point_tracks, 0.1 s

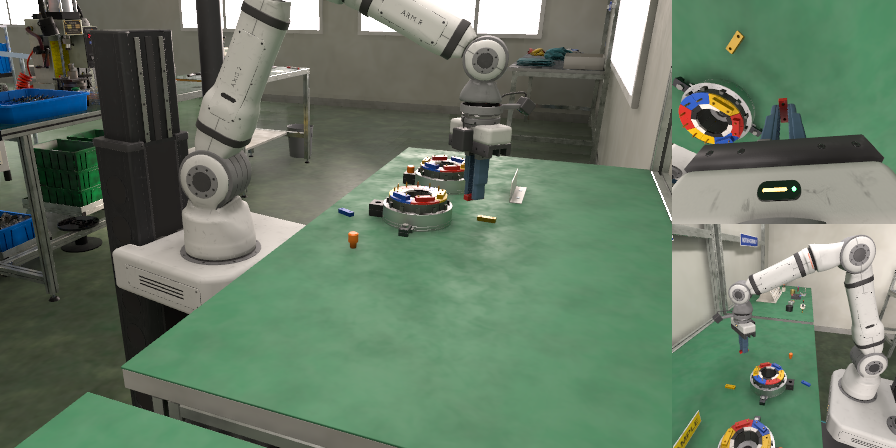R 243 -58 1001, 0 94 35, 41 32 -86, 11. Base. Camera 389, 1 -94 -35
0: (479.4, 121.7, 0.959)
1: (468.1, 187.7, 1.014)
2: (478.9, 192.4, 0.988)
base: (0.000, 0.000, 0.000)

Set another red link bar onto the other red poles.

0: (454.0, 115.9, 1.012)
1: (446.7, 179.7, 1.062)
2: (451.9, 182.6, 1.044)
